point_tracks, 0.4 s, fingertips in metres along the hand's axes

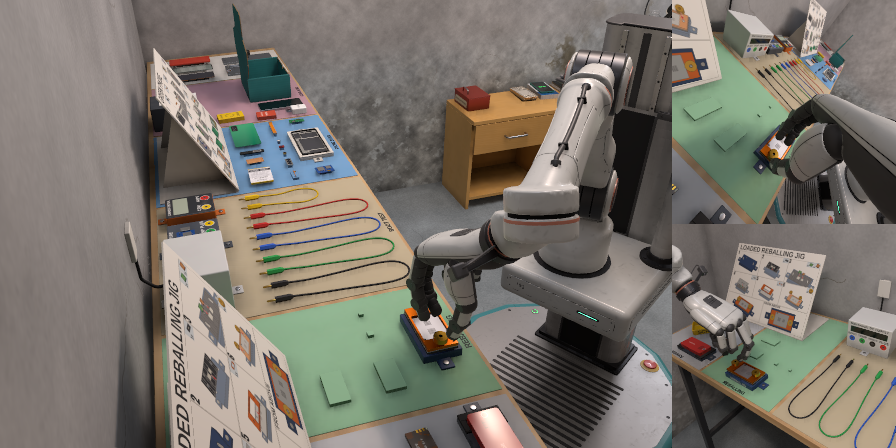R 167 149 967, 2 84 54, -51 -45 73, 36, tips 21 38 177, 34 95 178, 9 95 178, -14 57 93, -30 55 85. Base. Camera 721, -4 -85 -53
0: (446.4, 255.4, 0.903)
1: (452.2, 327.2, 0.947)
2: (429.5, 307.3, 0.988)
3 thumb: (0.021, 0.038, 0.177)
4 index: (0.034, 0.095, 0.178)
5 middle: (0.009, 0.095, 0.178)
6 ring: (-0.014, 0.057, 0.093)
7 little: (-0.030, 0.055, 0.085)
base: (0.000, 0.000, 0.000)

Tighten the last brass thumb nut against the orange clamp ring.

0: (447.2, 239.6, 0.908)
1: (459.2, 315.4, 0.948)
2: (413.4, 288.1, 0.999)
3 thumb: (0.021, 0.021, 0.177)
4 index: (0.034, 0.112, 0.178)
5 middle: (0.009, 0.112, 0.178)
